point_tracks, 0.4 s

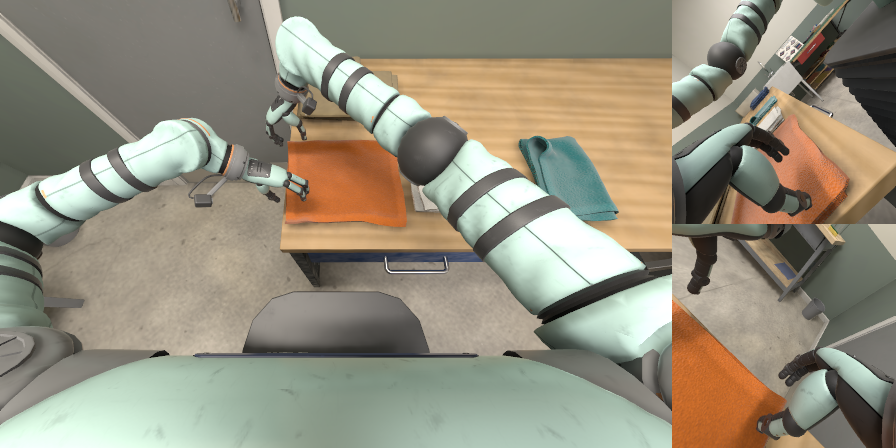R -111 -212 559, 24 38 89, -97 9 22, 49, tips 12 8 105, 18 70 106, 3 70 105. L -102 -59 493, 25 38 89, -97 9 23, 50, tips 12 -8 105, 18 -70 106, 3 -71 105. Base. Head 0 57. Camera 1302, 0 -39 -92
0: (265.5, 95.0, 0.452)
1: (303.5, 135.4, 0.551)
2: (277.7, 140.4, 0.566)
3: (0.012, 0.008, 0.105)
4: (0.018, 0.070, 0.106)
5: (0.003, 0.070, 0.105)
10: (258.6, 162.6, 0.386)
11: (274.1, 198.2, 0.501)
12: (303.5, 194.4, 0.485)
13: (0.012, -0.008, 0.105)
14: (0.018, -0.070, 0.106)
15: (0.003, -0.071, 0.105)
base: (0.000, 0.000, 0.000)
head: (0.000, 1.000)

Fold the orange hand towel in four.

0: (265.6, 97.2, 0.455)
1: (303.6, 136.6, 0.554)
2: (277.8, 141.6, 0.570)
4: (0.018, 0.071, 0.106)
5: (0.004, 0.071, 0.105)
10: (259.4, 164.3, 0.391)
11: (274.7, 198.9, 0.507)
12: (303.8, 195.1, 0.491)
14: (0.017, -0.070, 0.106)
15: (0.003, -0.070, 0.105)
head: (-0.002, 0.999)
